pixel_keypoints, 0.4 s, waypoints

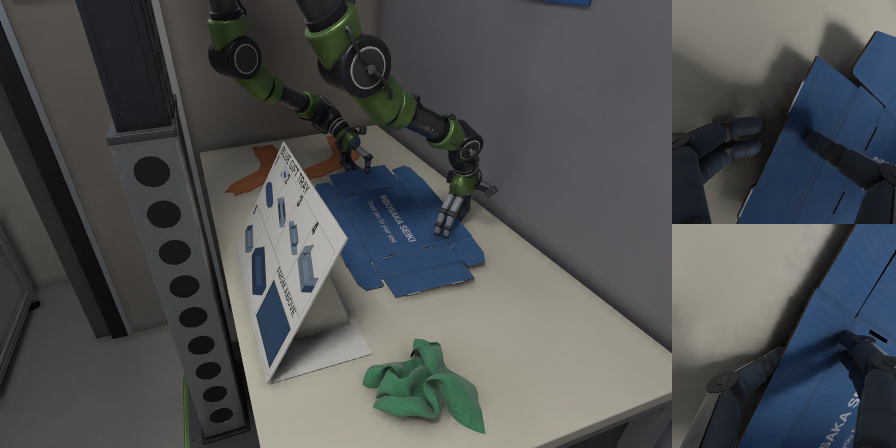R 305 2 1119, -10 91 39, -66 23 -71, 50, tips 0 -3 142, 12 62 148, -12 66 148. L 85 -160 1374, 43 83 34, 53 7 -84, 40, tips 0 29 129, 12 -28 130, -12 -28 131. Base. Camera 625, -4 -85 -53

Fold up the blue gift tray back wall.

R627433499623496495612503505t500504498i500494501m500499500 L514359492528416492521413488t500499500i500501500m500500500 B500500500
